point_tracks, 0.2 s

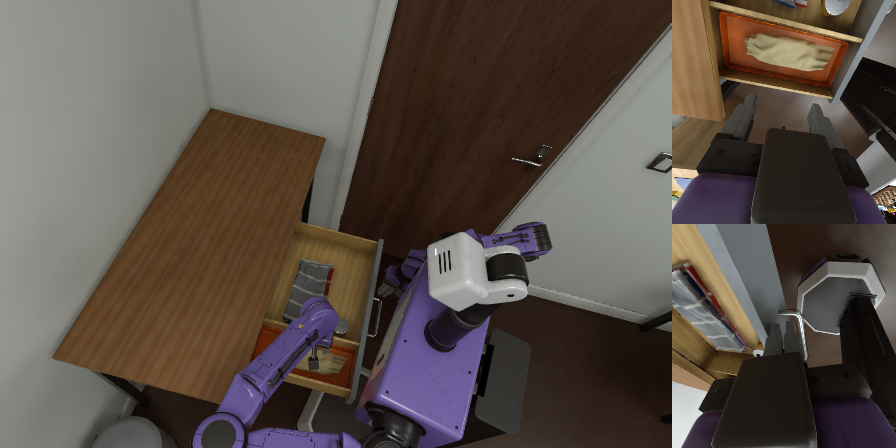R 167 241 1421, -46 56 69, 87 45 21, 8. L -70 335 1108, -14 56 82, 97 25 0, 74. Base. Camera 1365, 14 -56 -82
0: (401.4, 274.8, 1.338)
1: (378.7, 288.9, 1.418)
2: (385.2, 292.2, 1.424)
10: (314.1, 328.7, 1.010)
11: (326.1, 347.9, 1.108)
12: (293.4, 339.3, 1.108)
base: (0.000, 0.000, 0.000)

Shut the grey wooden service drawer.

0: (400.5, 278.8, 1.342)
1: (377.0, 292.5, 1.420)
2: (384.2, 296.2, 1.427)
10: (314.0, 328.8, 1.010)
11: (326.1, 347.9, 1.108)
12: (293.4, 339.3, 1.108)
base: (0.000, 0.000, 0.001)
